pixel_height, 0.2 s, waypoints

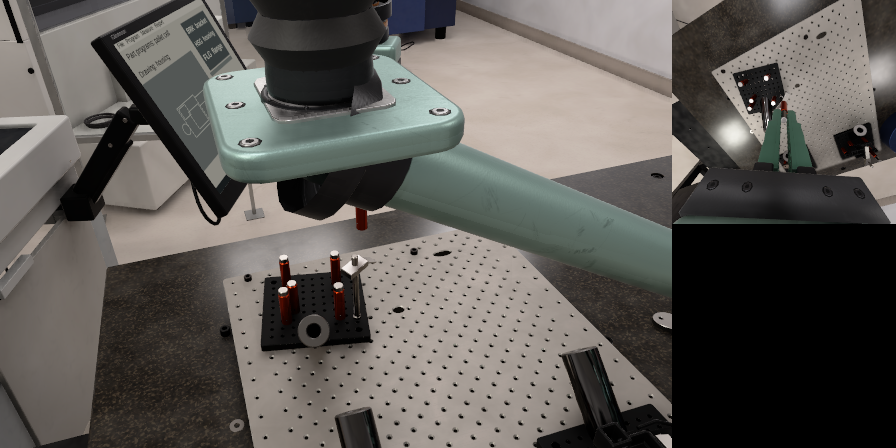R 11 268 507, 1 100 -1, 97 -2 -24, 8. Camera 454, -3 54 84, 100 5 0

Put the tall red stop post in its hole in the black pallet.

R317173178500454501492
